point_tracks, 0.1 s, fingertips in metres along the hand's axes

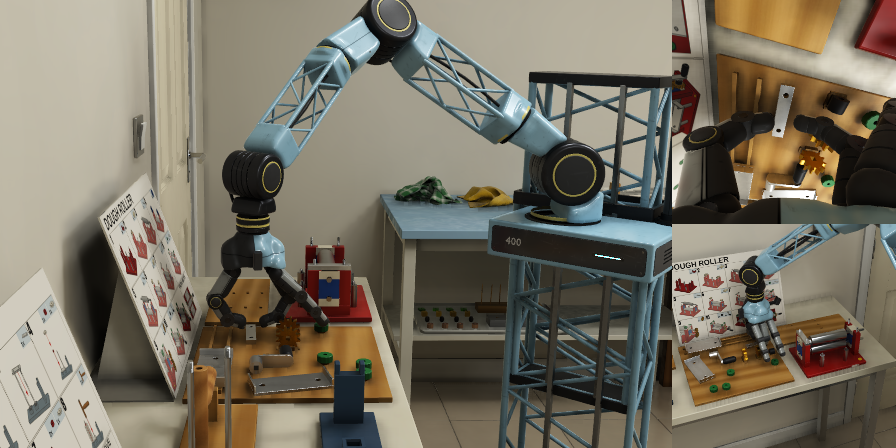R -152 184 1555, -2 98 21, 97 -3 24, 23, tips 0 -24 158, 30 125 157, 0 22 160, -30 125 157. Base. Camera 1404, 2 -98 -21
0: (251.8, 260.3, 1.529)
1: (239.8, 324.6, 1.550)
2: (263.3, 323.3, 1.560)
3 thumb: (0.000, -0.024, 0.158)
4 index: (0.030, 0.125, 0.157)
5 middle: (0.000, 0.022, 0.160)
6 ring: (-0.030, 0.125, 0.157)
base: (0.000, 0.000, 0.000)

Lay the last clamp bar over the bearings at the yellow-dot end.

0: (251.8, 265.7, 1.531)
1: (239.6, 329.9, 1.552)
2: (263.4, 328.6, 1.562)
5 middle: (0.000, 0.023, 0.160)
